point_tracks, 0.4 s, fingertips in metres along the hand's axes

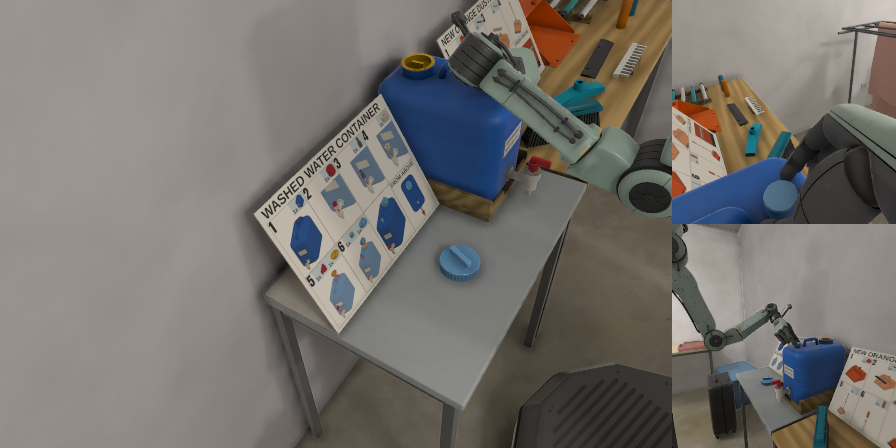R 334 -297 1139, -5 8 100, 97 -21 7, 28, tips 19 24 149, 20 89 150, 8 53 84, -13 49 75. Camera 935, -10 -69 -71
0: (517.1, 58.4, 1.020)
1: (484.2, 82.8, 1.138)
2: (506.1, 78.3, 1.141)
3 thumb: (0.019, 0.024, 0.149)
4 index: (0.020, 0.089, 0.150)
5 middle: (0.008, 0.053, 0.084)
6 ring: (-0.013, 0.049, 0.075)

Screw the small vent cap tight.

0: (528.8, 50.5, 1.026)
1: (487.7, 84.4, 1.133)
2: (504.5, 76.3, 1.147)
3 thumb: (0.019, 0.025, 0.149)
4 index: (0.020, 0.088, 0.150)
5 middle: (0.008, 0.053, 0.089)
6 ring: (-0.013, 0.048, 0.079)
